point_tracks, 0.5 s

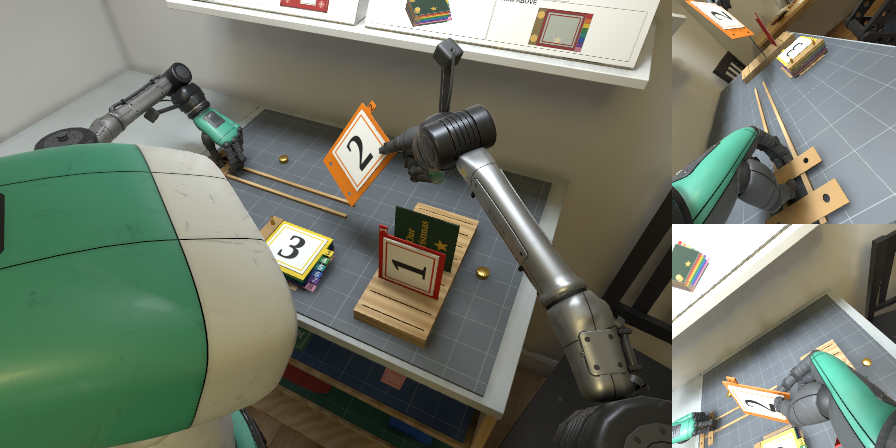R 85 -117 697, -65 -2 76, 76 -2 65, 0, tips 15 40 124, 17 55 125, 6 45 64, -10 43 56, -22 42 51. L -261 -139 1066, 6 70 71, -87 -31 37, 20, tips 15 -30 124, 23 -65 125, 7 -65 125, -10 -40 63, -21 -40 57. Base. Camera 667, -6 -70 -71
0: (454.0, 139.7, 0.606)
1: (384.6, 148.3, 0.690)
2: (393.2, 149.4, 0.703)
3: (0.015, 0.040, 0.124)
4: (0.017, 0.055, 0.125)
5: (0.006, 0.045, 0.064)
6: (-0.010, 0.043, 0.056)
7: (-0.022, 0.042, 0.051)
10: (214.0, 122.3, 0.980)
11: (220.2, 163.1, 1.073)
12: (233.0, 167.4, 1.058)
13: (0.015, -0.030, 0.124)
14: (0.023, -0.065, 0.125)
15: (0.007, -0.065, 0.125)
16: (-0.010, -0.040, 0.063)
17: (-0.021, -0.040, 0.057)
base: (0.000, 0.000, 0.000)

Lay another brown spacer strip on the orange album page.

0: (406.9, 176.5, 0.609)
1: (346.2, 163.5, 0.693)
2: (354.8, 168.2, 0.706)
3: (0.018, 0.051, 0.120)
4: (0.018, 0.044, 0.120)
5: (0.006, 0.045, 0.063)
6: (-0.010, 0.042, 0.056)
7: (-0.022, 0.042, 0.050)
10: (211.5, 114.3, 0.925)
11: (220.6, 158.8, 1.016)
12: (229.1, 161.6, 1.006)
13: (0.016, -0.037, 0.122)
14: (0.022, -0.059, 0.124)
15: (0.006, -0.061, 0.124)
16: (-0.010, -0.040, 0.058)
17: (-0.021, -0.041, 0.054)
